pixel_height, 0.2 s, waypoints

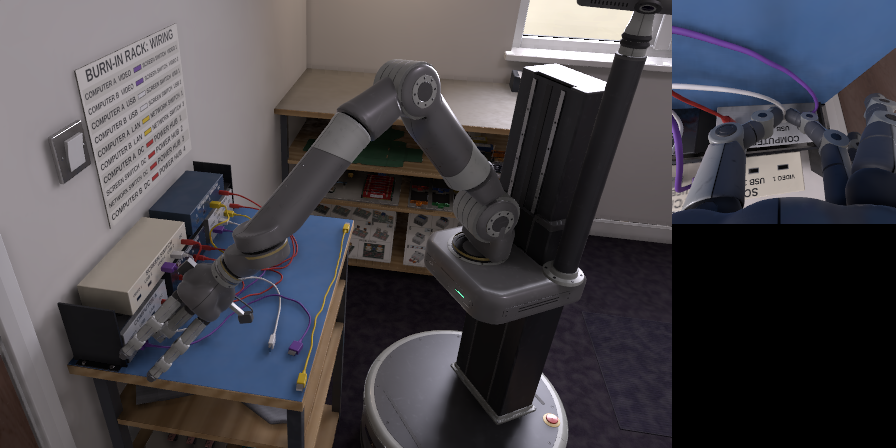R -310 718 774, -70 71 -3, -9 -13 -99, 0, tips 0 -13 174, 30 110 169, 0 11 177, -30 107 170. Base. Camera 756, 1 52 85, 100 -3 0

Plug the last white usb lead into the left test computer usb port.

R163325038500500500515t500492501i500515488m500508500r500516488 B500500500
